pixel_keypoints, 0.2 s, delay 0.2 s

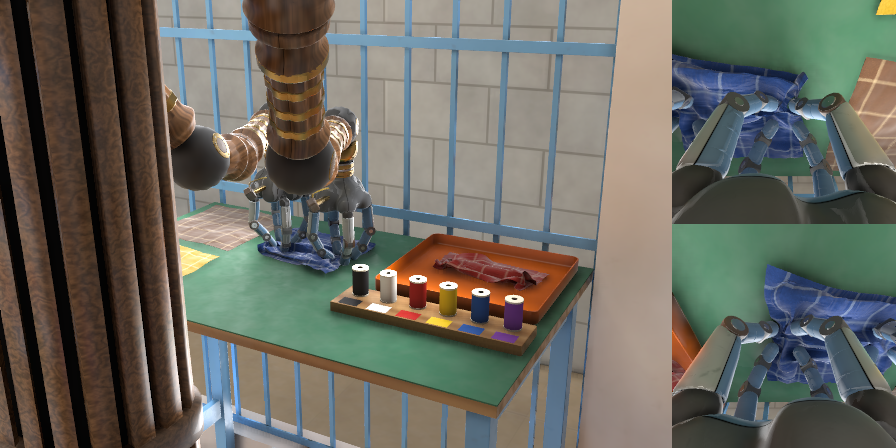R 13 64 1690, 2 94 34, -24 -32 92, 40, tips 0 -25 179, 27 0 179, 0 35 179, -25 0 179. L -122 38 1773, 3 94 34, -97 11 -22, 31, tips 0 24 179, 26 1 179, -1 -27 180, -32 0 179. Base. Camera 618, -2 -94 -33

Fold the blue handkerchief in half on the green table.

R504465500508550502502538497t500508500i492500500m500499500r508500500 L443450500437526501455523500t500491500i497499500m501501499r500500500 B500500500
